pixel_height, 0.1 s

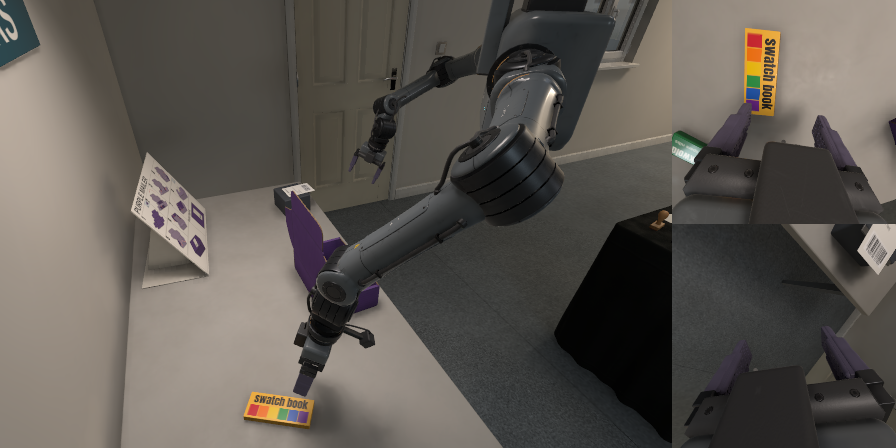R 117 618 1310, -32 94 12, -88 -34 32, 94. L -49 668 461, -26 97 1, 21 5 98, 82. Base. Camera 760, 1 55 84, 100 -2 0

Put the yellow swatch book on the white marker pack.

R362173142 L290380082504494504500 B500500500
